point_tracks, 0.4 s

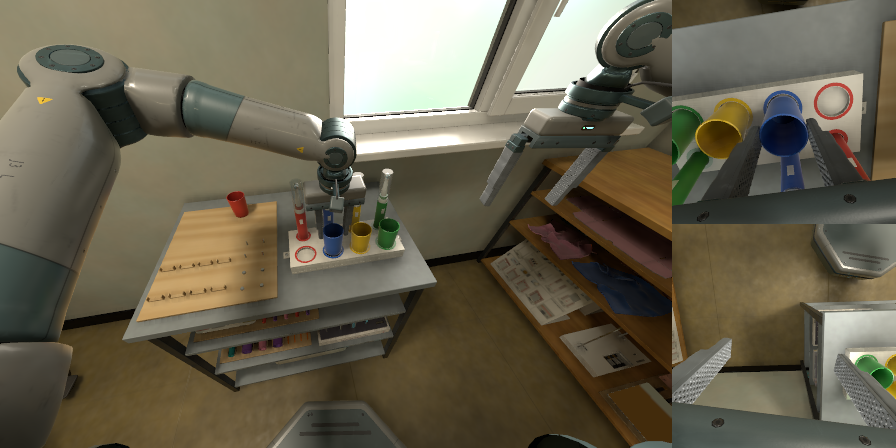R 380 -53 460, 0 72 70, -100 1 -1, 128. L -8 19 597, -3 61 79, -98 13 -14, 56. Base. Camera 1323, 0 -71 -70
0: (560.7, 140.2, 0.377)
1: (555.4, 196.7, 0.461)
2: (483.9, 197.4, 0.460)
10: (333.0, 198.9, 0.502)
11: (317.9, 232.3, 0.592)
12: (345.8, 228.4, 0.603)
base: (0.000, 0.000, 0.000)

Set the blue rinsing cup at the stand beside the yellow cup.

10: (333.0, 203.4, 0.510)
11: (319.1, 235.4, 0.601)
12: (344.9, 231.8, 0.610)
base: (0.000, 0.000, -0.001)
